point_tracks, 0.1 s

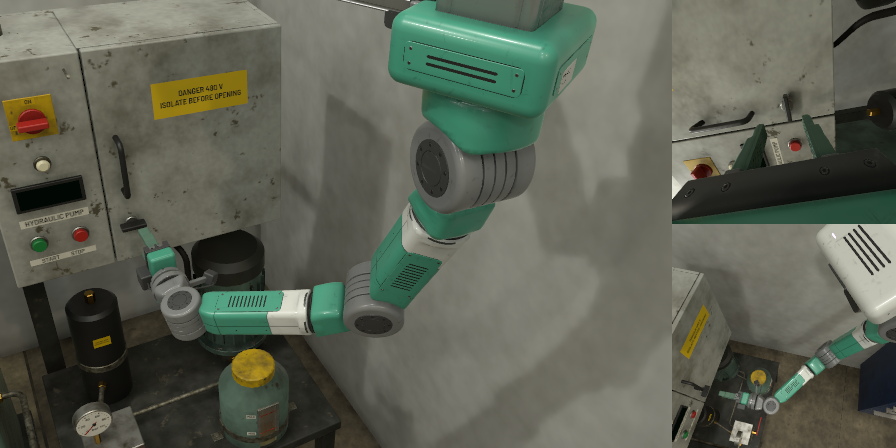R -382 43 1334, -51 -53 68, -3 80 60, 50. Base. Camera 1922, 5 -82 -57
0: (165.6, 279.0, 1.252)
1: (143.5, 230.5, 1.313)
2: (148.3, 257.5, 1.355)
base: (0.000, 0.000, 0.000)

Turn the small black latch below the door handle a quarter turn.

0: (163.2, 279.6, 1.252)
1: (142.7, 231.3, 1.315)
2: (146.6, 258.8, 1.355)
